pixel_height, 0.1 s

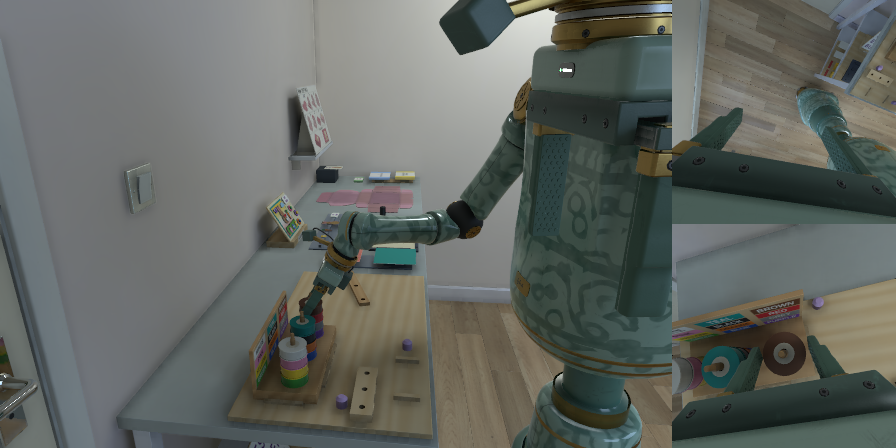R -71 499 948, -52 85 8, 15 0 99, 63. L 152 111 274, 0 100 0, 1 0 100, 110. Base. Camera 611, -1 31 95, 100 3 0

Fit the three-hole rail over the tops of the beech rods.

R309302112500500500500 L583247500
